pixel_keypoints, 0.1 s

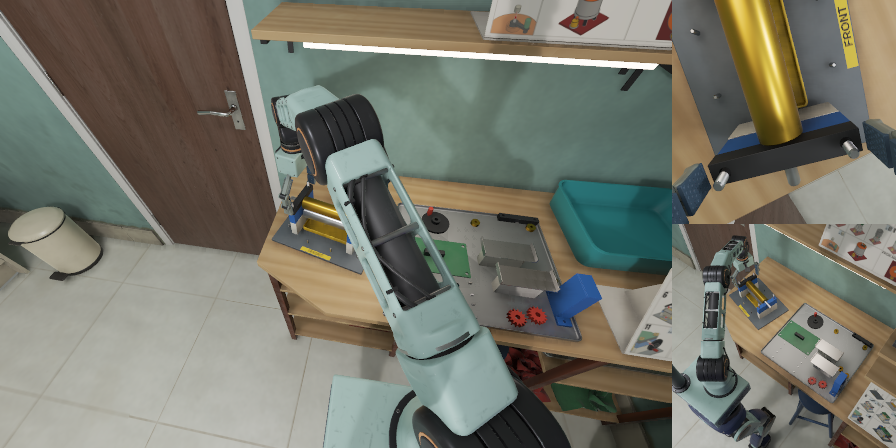R -108 -84 865, 1 63 77, -41 71 -58, 133. Base. Camera 737, 0 -64 -77

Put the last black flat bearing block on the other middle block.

R462406485478428491453480483 B500500500
